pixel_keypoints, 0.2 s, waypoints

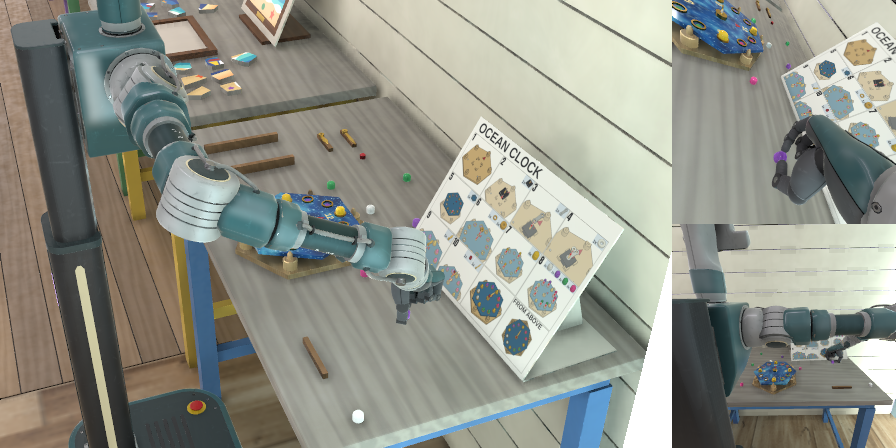R 123 156 1567, 1 84 54, 33 -51 79, 5, tips 18 32 107, 20 59 109, 6 45 64, -10 42 57, -22 41 51. Base. Camera 1049, 0 -83 -55

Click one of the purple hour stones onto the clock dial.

R557519527555609527557598525t501510494i501489494m500500500r499501499l500501499 B500500500
